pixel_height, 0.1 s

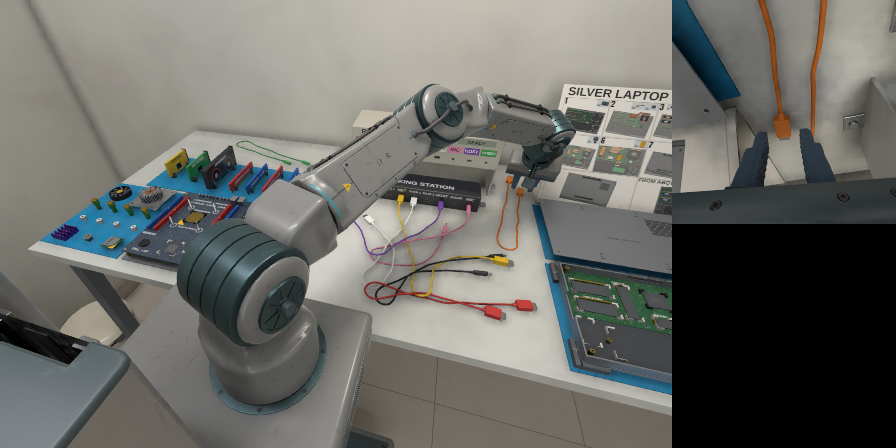R 496 519 765, 20 89 41, -90 0 44, 30. Base. Camera 550, -2 64 77, 100 3 0

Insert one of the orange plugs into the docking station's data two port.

R520189017 B500500500
